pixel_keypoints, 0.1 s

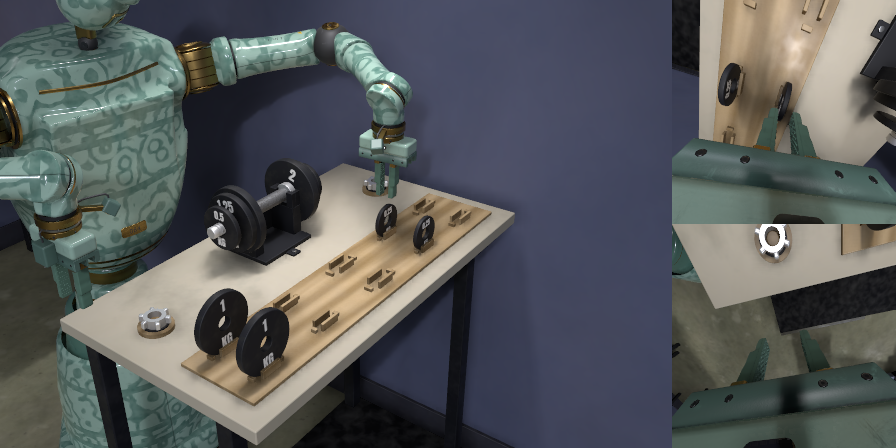R -423 114 1228, 1 88 48, 79 28 -54, 44. L 106 -71 1598, 0 88 48, -85 -25 46, 18. Base. Camera 809, -2 -88 -48

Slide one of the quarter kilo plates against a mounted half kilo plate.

R226507500 L552370500543446500558452499 B500500500
